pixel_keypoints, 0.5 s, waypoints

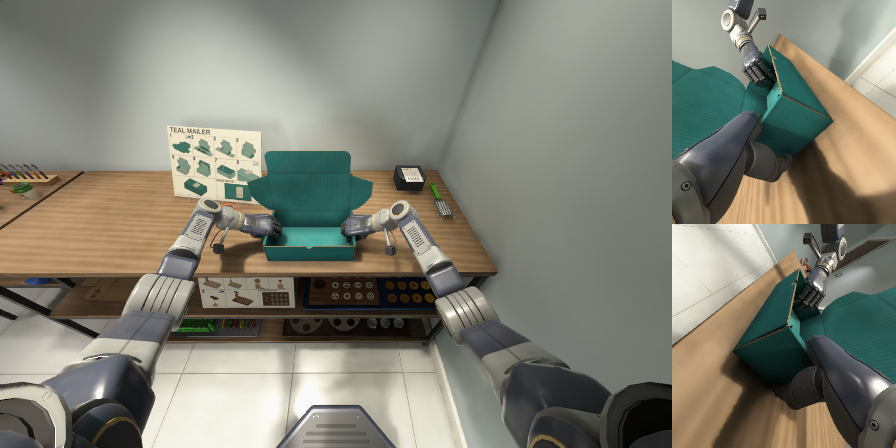R 54 54 824, -15 40 91, -99 -14 -11, 6, tips 15 31 124, 23 51 126, 4 53 126, -12 60 121, -27 58 110. L -235 53 825, 15 41 90, -99 13 11, 5, tips 14 -40 122, 20 -60 125, 4 -61 125, -13 -63 122, -28 -65 110. Base. Head 0 45. Camera 640, 0 -71 -71

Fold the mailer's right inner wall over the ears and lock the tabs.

R522502500521522502507519499t500490500i501522498m500515499r500513500l500512500 L420501501429522503442518500t501514502i500490500m499490500r500492500l500492500 B500500500
